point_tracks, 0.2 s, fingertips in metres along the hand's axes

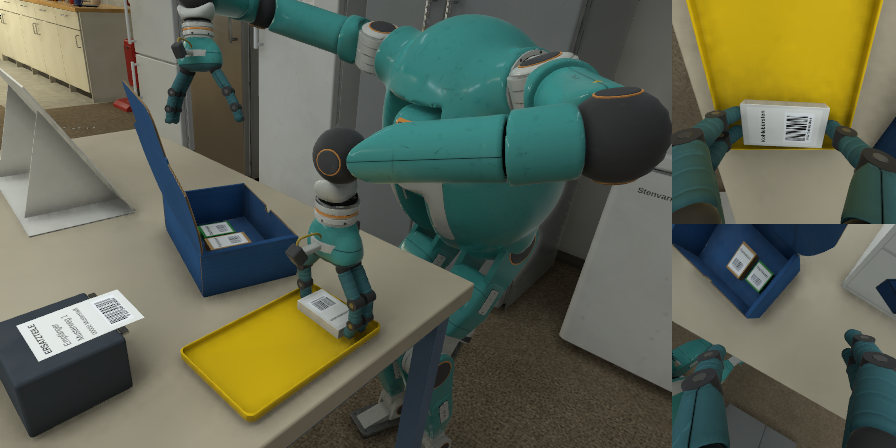R -267 -221 960, 2 98 20, -97 -3 23, 126, tips 0 -76 146, 12 74 147, -12 74 147. L -9 124 697, -7 89 44, -69 -36 63, 89, tips 0 53 145, 12 -52 147, -12 -53 147. Base. Camera 443, 7 -89 -45
0: (198.9, 52.3, 0.936)
1: (236.8, 113.3, 0.943)
2: (171.7, 115.3, 0.977)
3 thumb: (0.000, -0.076, 0.146)
4 index: (0.012, 0.074, 0.147)
5 middle: (-0.012, 0.074, 0.147)
10: (334.2, 234.8, 0.644)
11: (304.9, 289.9, 0.732)
12: (355.0, 324.9, 0.663)
13 thumb: (0.000, 0.053, 0.145)
14 index: (0.012, -0.052, 0.147)
15 middle: (-0.012, -0.053, 0.147)
base: (0.000, 0.000, 0.000)

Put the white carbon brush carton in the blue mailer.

0: (198.9, 52.4, 0.936)
1: (236.8, 113.4, 0.943)
2: (171.6, 115.4, 0.977)
3 thumb: (0.000, -0.075, 0.146)
4 index: (0.012, 0.074, 0.146)
5 middle: (-0.012, 0.074, 0.146)
10: (333.9, 234.8, 0.644)
11: (305.3, 290.4, 0.730)
12: (354.1, 324.4, 0.664)
13 thumb: (0.000, 0.056, 0.145)
14 index: (0.012, -0.047, 0.147)
15 middle: (-0.012, -0.048, 0.147)
